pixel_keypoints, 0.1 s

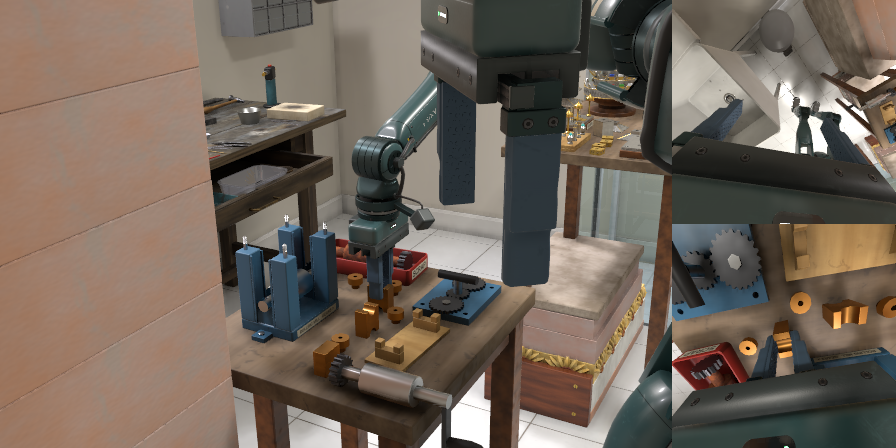R 70 99 1235, 4 94 35, -51 32 -80, 20. L 81 -4 424, 4 94 35, -12 -34 93, 110. Base. Camera 561, -4 -94 -35

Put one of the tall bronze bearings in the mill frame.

R541473496545578490539585502
